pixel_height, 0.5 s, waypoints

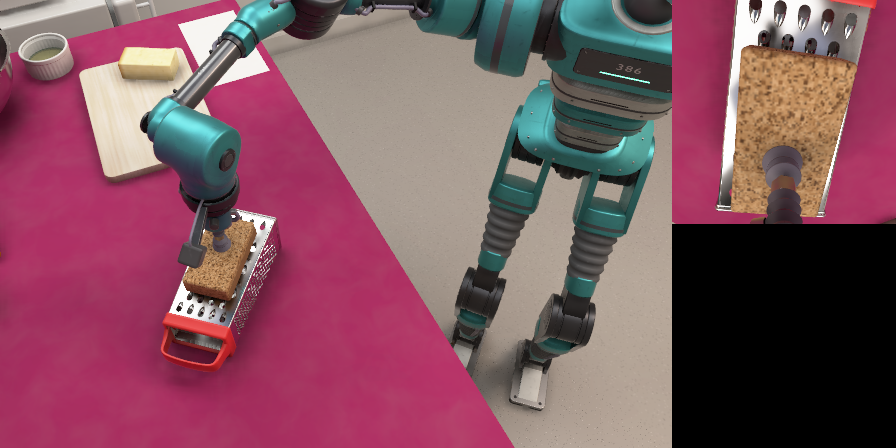R -159 690 508, -4 100 1, -99 -4 -12, 0. Camera 793, -1 79 62, 100 1 0

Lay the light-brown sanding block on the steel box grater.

R221246100500500500540
